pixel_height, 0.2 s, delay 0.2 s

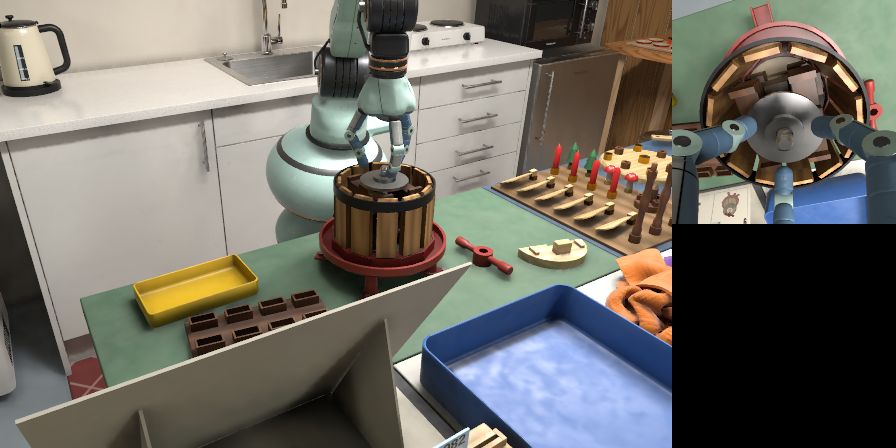R 81 368 923, 0 100 0, 97 0 -26, 54, tips 0 -35 147, 30 18 147, -30 17 147. Base. Camera 576, 0 47 88, 100 1 0

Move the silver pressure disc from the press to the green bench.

R383167197500500500499t500500500i500500500m499501500 B500500500
